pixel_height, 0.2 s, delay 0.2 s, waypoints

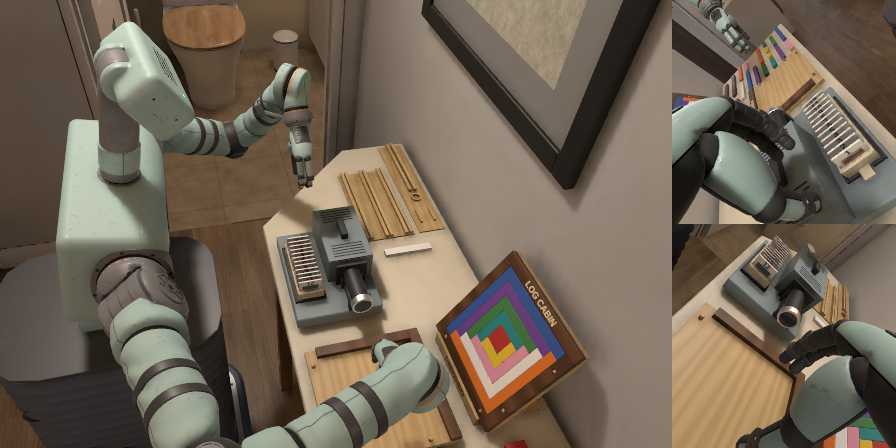R 115 841 479, 0 100 0, -9 0 100, 68, tips 13 -1 104, 18 80 105, 4 79 105. L -44 804 952, 0 100 -7, -34 7 94, 41, tips 13 -13 105, 18 -66 106, 3 -66 105. Base. Camera 1013, 3 71 71, 100 -5 0

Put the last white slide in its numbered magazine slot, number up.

done
